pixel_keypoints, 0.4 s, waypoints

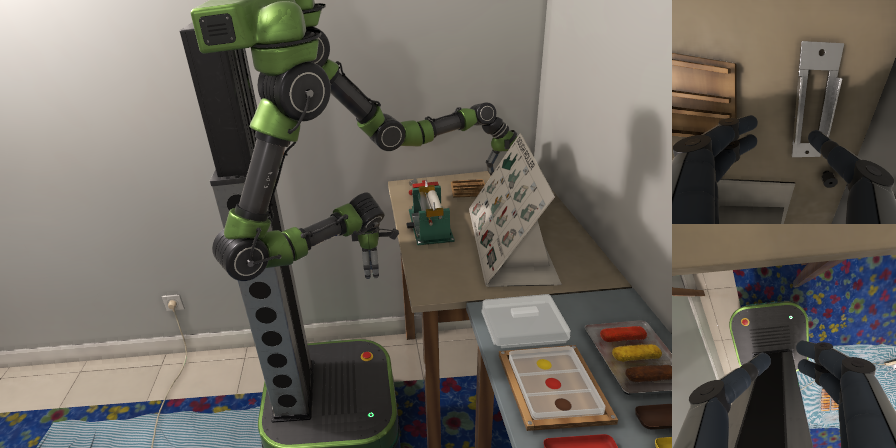R 102 130 1442, 11 88 47, -1 47 -88, 28, tips 0 -24 146, 12 22 147, -12 22 147. L 601 -181 1767, 18 88 43, 98 -13 -14, 55, tips 0 36 145, 12 -37 146, -12 -37 146. Base. Camera 1659, -12 -86 -50

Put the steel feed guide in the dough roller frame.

R531512500534558503534574497t500500500i500500500m500500500 L677374499690417504667424503t500504500i500498500m500498500 B500500500
